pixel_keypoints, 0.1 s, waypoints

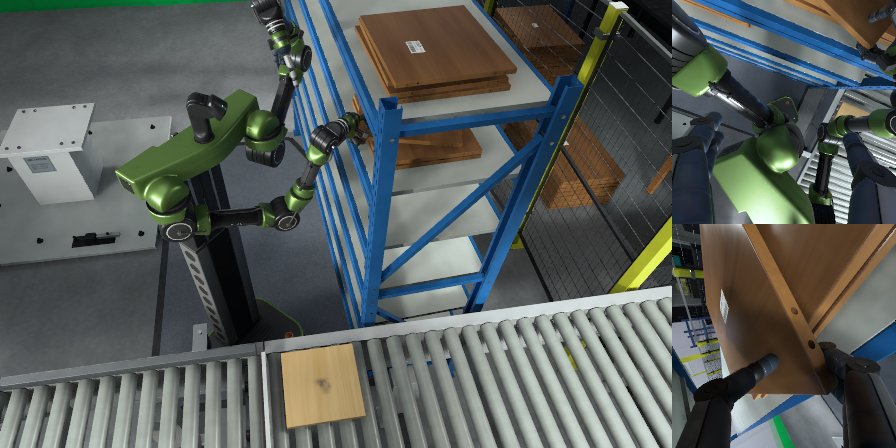R 108 -339 1722, 53 0 85, -40 88 25, 21, tips 0 -14 142, 12 23 145, -12 24 144. L -167 -522 1628, 11 61 78, 44 68 -59, 126, tips 0 75 145, 12 -74 147, -12 -74 147. Camera 1864, 0 -65 -76

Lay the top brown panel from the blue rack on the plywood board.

R508372462525373468522382465t500516493i500484495m500488497 L443226498
